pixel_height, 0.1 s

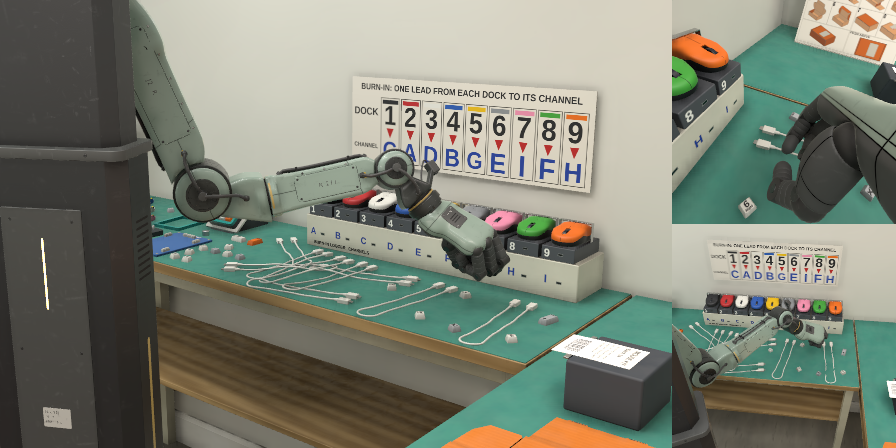R 269 489 1572, 27 91 32, 77 0 -64, 3, tips 23 40 129, 24 72 130, 8 52 90, -14 49 80. Base. Camera 552, 0 24 97, 100 0 0

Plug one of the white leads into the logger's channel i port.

R478286038500500500501t500501500i500500500m499500500r500500500 B500500500
